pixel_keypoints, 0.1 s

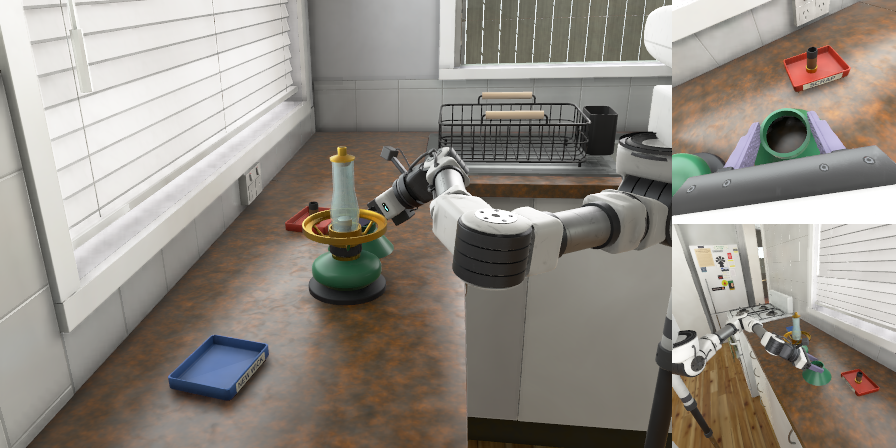R 46 -5 1281, -69 42 59, 49 -34 80, 63. Base. Camera 513, -4 -93 -36

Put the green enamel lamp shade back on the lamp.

R566444496512494498530476494 B500500500
